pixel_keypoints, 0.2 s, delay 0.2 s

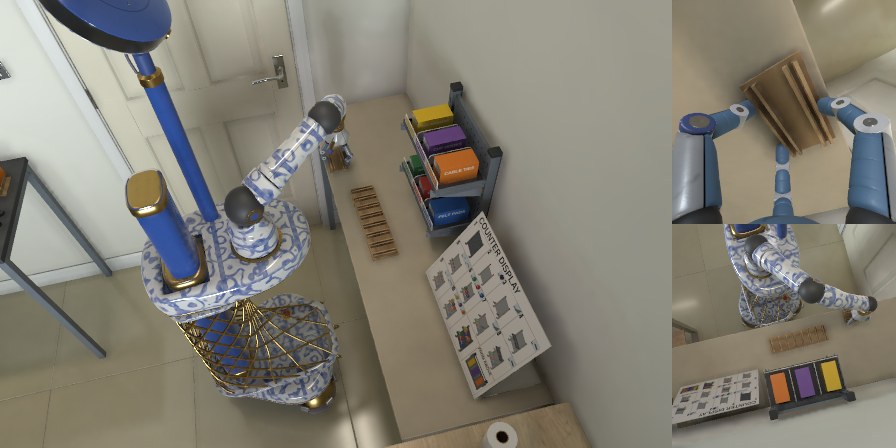R 14 -263 1975, 8 59 81, -68 -56 48, 72, tips 0 -42 147, 42 25 147, -36 18 147. Base. Camera 2217, -8 -61 -79

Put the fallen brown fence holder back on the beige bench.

R500363500512407499494387502t500494500i504503500m495503500 B500500500
